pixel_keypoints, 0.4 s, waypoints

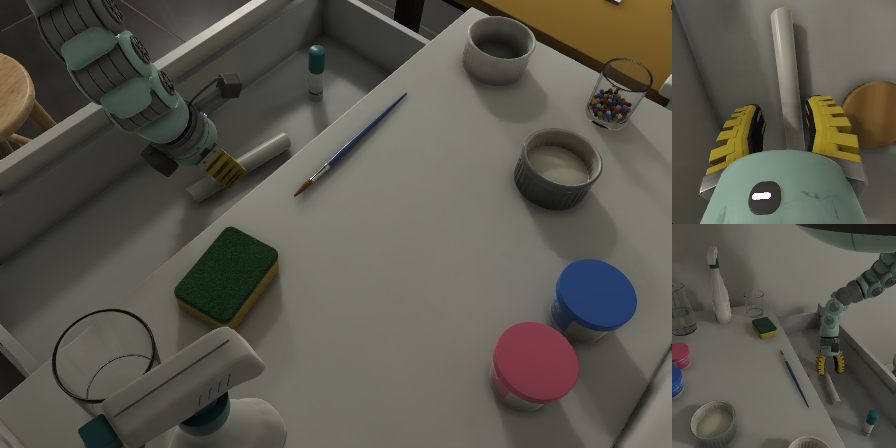R -166 -90 883, 29 27 92, 68 62 -40, 46. Camera 1380, 5 -57 -82

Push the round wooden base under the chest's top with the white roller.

R339365528378410514387423535
